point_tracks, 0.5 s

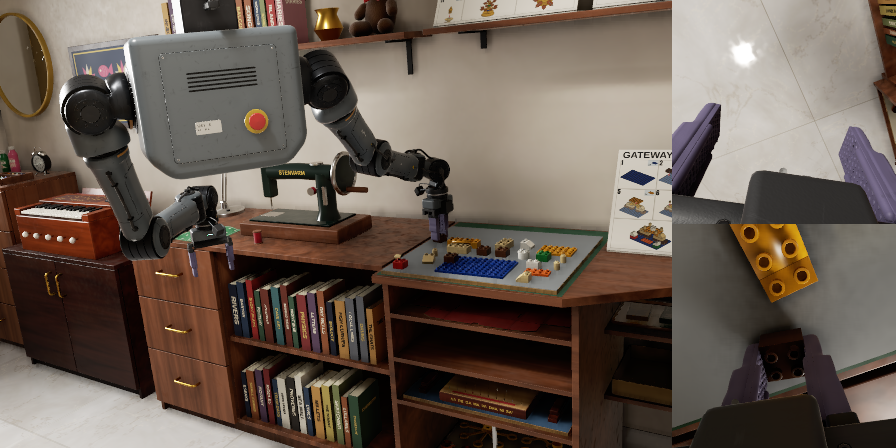R 325 34 2069, 9 96 25, -73 23 -64, 30. L -353 128 1899, 9 96 25, 93 -17 33, 94. Base. Camera 1367, -9 -96 -25
0: (436.4, 196.6, 2.039)
1: (443.6, 231.9, 2.085)
2: (433.4, 235.8, 2.053)
10: (206.5, 227.4, 1.870)
11: (231.8, 263.7, 1.918)
12: (192.7, 271.4, 1.881)
base: (0.000, 0.000, 0.000)

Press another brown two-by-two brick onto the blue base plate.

0: (442.8, 190.9, 1.968)
1: (446.8, 228.8, 2.004)
2: (442.9, 230.4, 1.990)
